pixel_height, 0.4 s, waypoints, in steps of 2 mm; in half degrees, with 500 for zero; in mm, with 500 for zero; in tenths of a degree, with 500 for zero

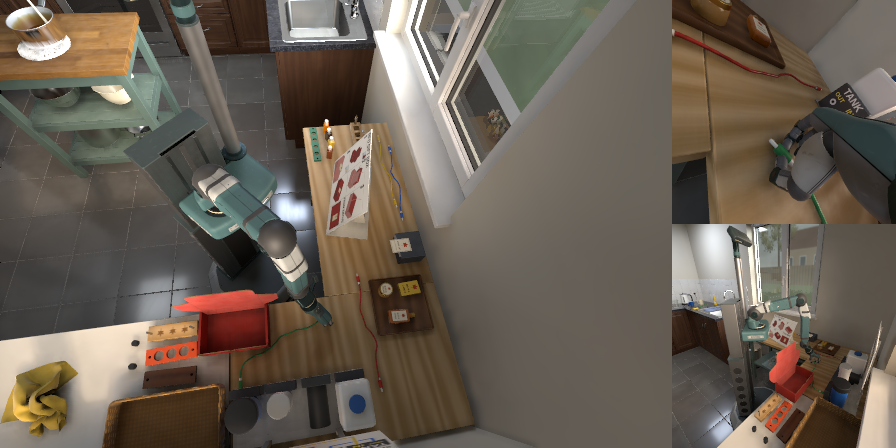R 22 1281 203, -3 100 -3, 75 0 -67, 1, tips 18 34 106, 19 57 108, 6 44 67. Base. Camera 2037, 6 89 44, 100 -6 0

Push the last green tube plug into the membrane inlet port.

R324330378507521492499t501503498i500495497m500501496 B500500500
